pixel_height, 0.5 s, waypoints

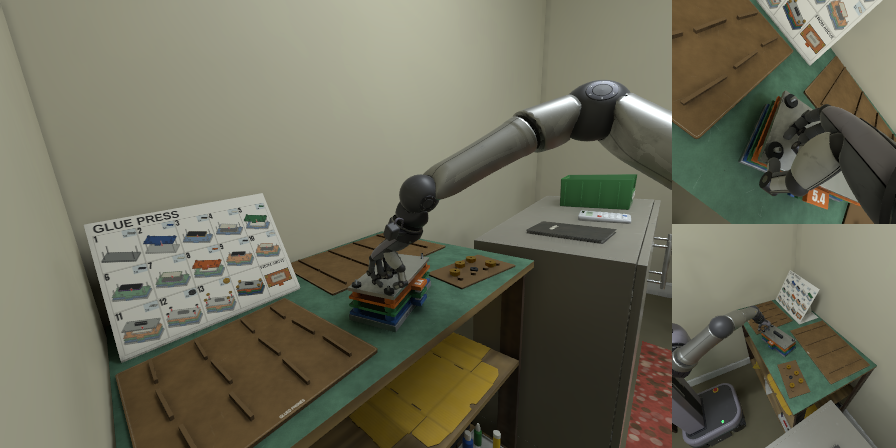R 79 279 555, 6 98 -21, -62 20 76, 18, tips 14 18 91, 14 60 92, 5 37 62, -8 34 55. Base. Camera 366, -2 24 97, 100 10 0

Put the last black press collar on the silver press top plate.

R413261118506515501499t500500500i500501500m500500501r500500500 B500500500
